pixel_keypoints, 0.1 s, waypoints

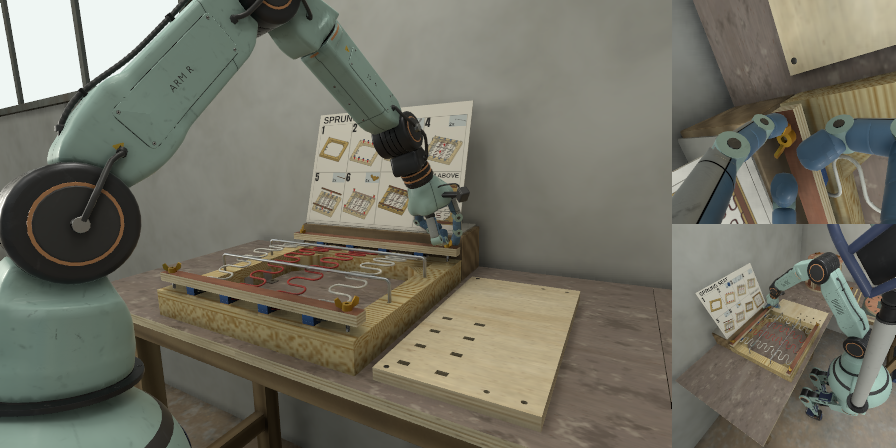R 240 33 877, 50 79 36, -86 51 7, 13, tips 0 -6 150, 17 10 109, -16 9 108. Base. Camera 283, -4 -98 -18

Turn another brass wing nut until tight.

R587453493619516493603530493t500516491i500500500m500500500 B501500500
